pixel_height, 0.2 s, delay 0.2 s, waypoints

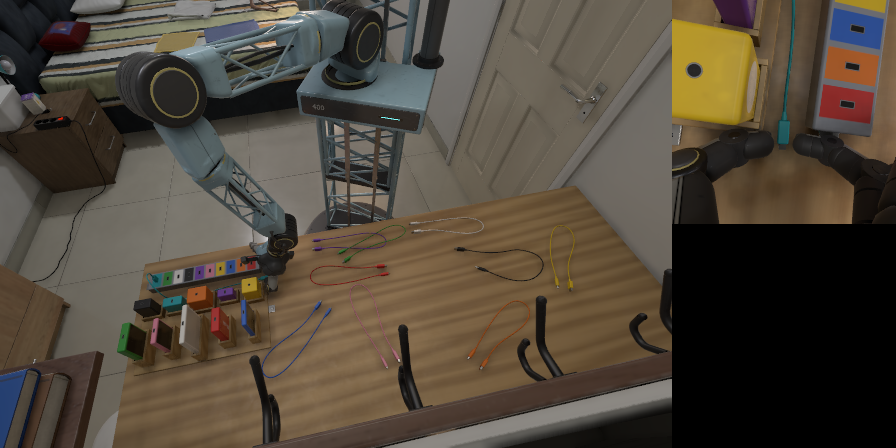R -288 1004 505, -38 92 -3, -28 -8 96, 18, tips 0 -22 158, 30 125 157, 0 19 160, -30 124 158. Camera 1016, -3 81 58, 100 4 0

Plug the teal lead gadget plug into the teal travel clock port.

R265276004500500500499t500500502i500500500m500500500r500501499
